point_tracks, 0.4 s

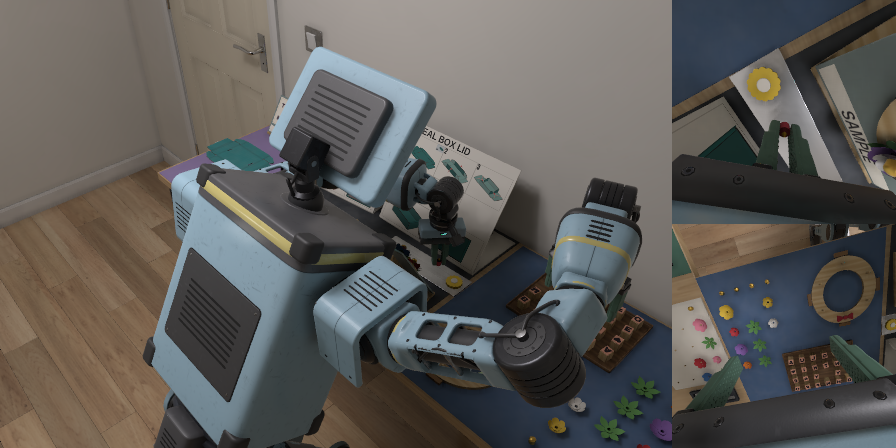R 439 130 1092, 3 78 62, -66 -45 60, 110. L 269 93 1586, 3 78 62, -100 4 -1, 13. Base. Camera 1917, -3 -79 -62
0: (594.7, 244.3, 1.018)
1: (612.8, 314.7, 1.053)
2: (547.6, 277.0, 1.131)
10: (441.5, 222.7, 1.512)
11: (431.5, 258.9, 1.586)
12: (444.0, 258.3, 1.587)
base: (0.000, 0.000, 0.000)

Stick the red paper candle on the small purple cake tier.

0: (594.5, 244.3, 1.018)
1: (612.7, 314.6, 1.053)
2: (547.4, 277.0, 1.131)
10: (416.4, 197.6, 1.518)
11: (408.2, 234.5, 1.594)
12: (419.8, 234.6, 1.592)
